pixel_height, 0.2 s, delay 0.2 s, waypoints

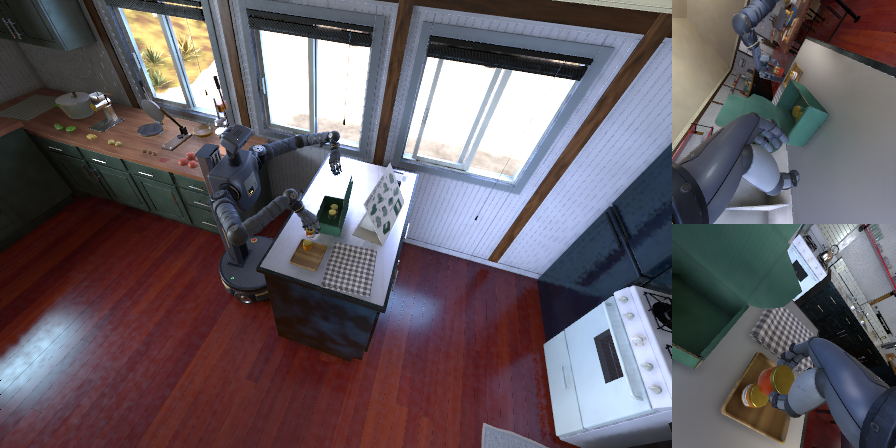R -84 1190 1062, -4 99 -14, 95 0 -31, 38, tips 16 21 124, 24 74 125, 6 74 125, -10 42 56, -22 42 51. L 58 1162 1535, 35 89 -29, 31 18 93, 45, tips 15 -17 124, 21 -76 125, 4 -76 125, -12 -77 121, -28 -79 109. Base. Camera 1327, 3 73 68, 100 -4 0

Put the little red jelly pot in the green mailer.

R320217137500503500486t502525493i498486497m500488495r499501499l501499500 L336171165500500500501t500499500i500499500m500501500r500500500l500500500 B500500499
